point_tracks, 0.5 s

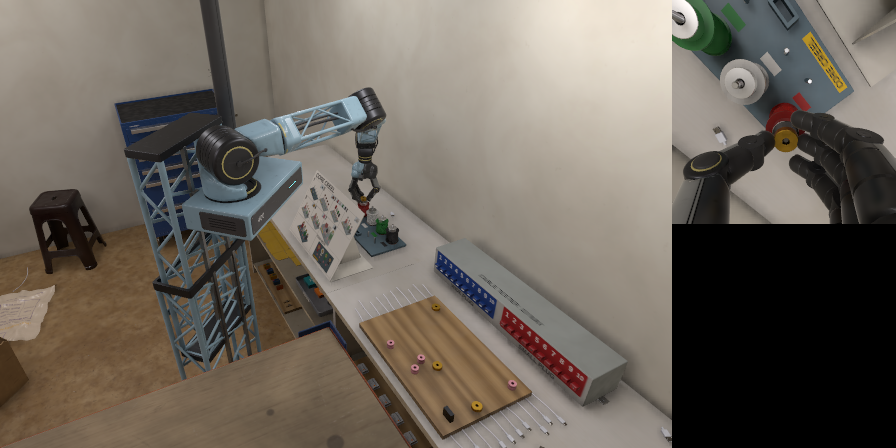R 129 -127 2157, 1 85 53, -96 -14 25, 24, tips 0 -22 176, 30 16 176, 0 25 178, -30 18 177. Base. Camera 1156, -2 -85 -53
0: (363.8, 171.3, 2.093)
1: (367.9, 195.8, 2.152)
2: (358.5, 194.5, 2.162)
3: (0.000, -0.022, 0.176)
4: (0.030, 0.016, 0.176)
5: (0.000, 0.025, 0.178)
6: (-0.030, 0.018, 0.177)
base: (0.000, 0.000, 0.000)

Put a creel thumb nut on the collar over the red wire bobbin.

0: (364.0, 171.8, 2.091)
1: (364.8, 197.2, 2.143)
2: (362.2, 194.3, 2.166)
3: (0.000, -0.015, 0.173)
4: (0.030, 0.017, 0.176)
5: (0.000, 0.015, 0.175)
6: (-0.030, 0.019, 0.177)
base: (0.000, 0.000, 0.001)
